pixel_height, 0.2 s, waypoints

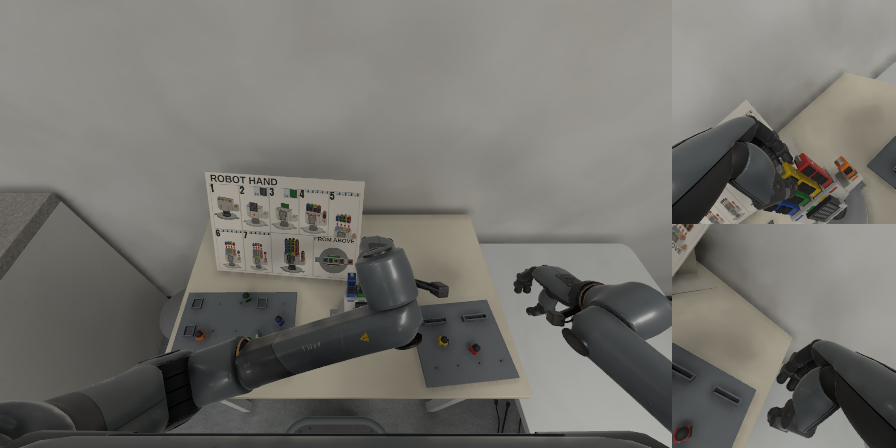R 424 622 267, 0 100 -1, 1 1 100, 33, tips 17 22 124, 26 71 125, 6 72 124, -13 40 67. L 89 561 299, -2 100 1, -7 1 -100, 18, tips 16 -29 123, 25 -65 125, 6 -64 124, -13 -42 57. Base. Head 0 53. Camera 800, 0 79 61, 100 0 0

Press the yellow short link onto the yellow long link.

R526298177500500500501t500500500i500499500m500499500r500500500 L377272238500500500485t501488497i499506498m500505498r500501500 B500500500
